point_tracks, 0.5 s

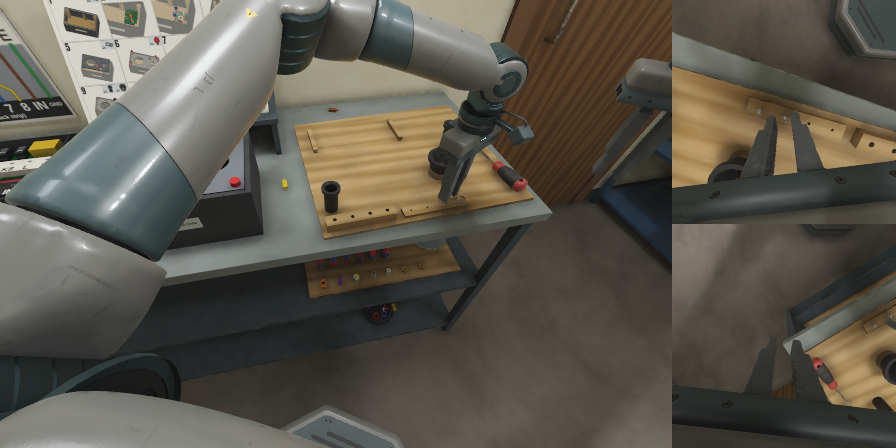R 485 -98 528, 0 64 76, -88 -36 31, 20. L 252 -70 667, 0 64 77, -78 48 -40, 20. Base. Camera 1322, 0 -64 -77
0: (667.0, 103.0, 0.436)
1: (623.0, 171.2, 0.522)
2: (596.4, 164.2, 0.534)
10: (465.5, 146.4, 0.576)
11: (442.1, 195.5, 0.659)
12: (453.4, 187.6, 0.675)
base: (0.000, 0.000, 0.000)

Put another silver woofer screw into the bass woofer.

0: (665.3, 102.4, 0.436)
1: (621.7, 170.7, 0.522)
2: (595.1, 163.7, 0.534)
10: (464.2, 146.6, 0.576)
11: (441.1, 195.8, 0.660)
12: (452.0, 187.6, 0.677)
